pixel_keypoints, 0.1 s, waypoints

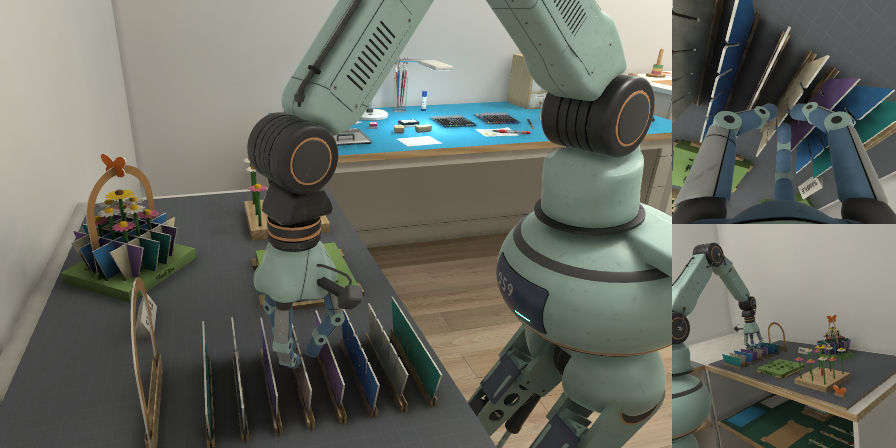R -48 154 667, -1 91 42, -97 9 -22, 17, tips 0 -17 147, 14 8 146, -14 8 146. Base. Camera 486, 0 -91 -41

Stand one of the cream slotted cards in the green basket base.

R459560503478683504444691502t500501499i500500500m500500500 B500500501
